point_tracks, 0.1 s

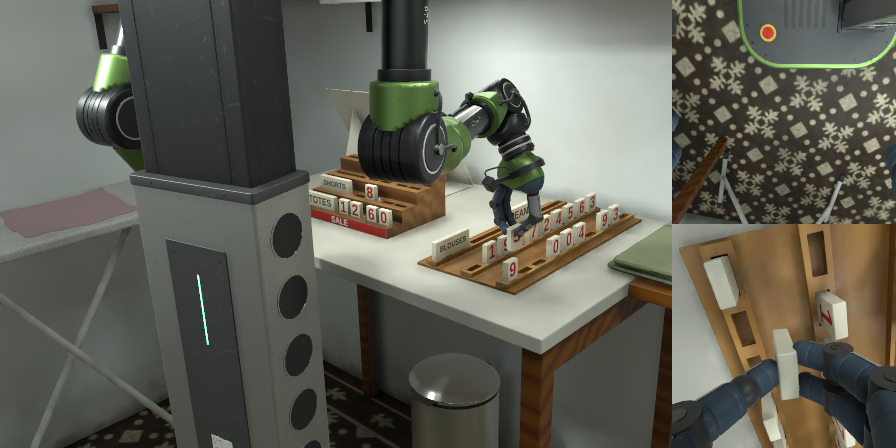R 338 7 1273, 5 87 50, -59 -38 72, 5, tips 0 -10 144, 12 13 146, -12 13 146. L -200 198 1383, 8 94 34, -66 31 -69, 126, tips 0 75 145, 12 -74 147, -12 -74 147. Base. Camera 1398, -7 -94 -33
0: (520.1, 168.8, 1.213)
1: (520.1, 229.2, 1.264)
2: (509.6, 224.1, 1.282)
3: (0.000, -0.010, 0.144)
4: (0.012, 0.013, 0.146)
5: (-0.012, 0.013, 0.146)
10: (228.7, 266.5, 1.341)
11: (208.7, 335.4, 1.332)
12: (263.0, 306.0, 1.433)
13: (0.000, 0.075, 0.145)
14: (0.012, -0.074, 0.147)
15: (-0.012, -0.074, 0.147)
base: (0.000, 0.000, 0.000)

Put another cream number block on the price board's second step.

0: (497.0, 158.7, 1.244)
1: (495.5, 214.8, 1.307)
2: (489.2, 209.7, 1.322)
3: (0.000, 0.018, 0.127)
4: (0.012, -0.010, 0.135)
5: (-0.012, -0.010, 0.135)
10: (228.7, 266.4, 1.342)
11: (208.7, 335.4, 1.332)
12: (263.0, 306.1, 1.433)
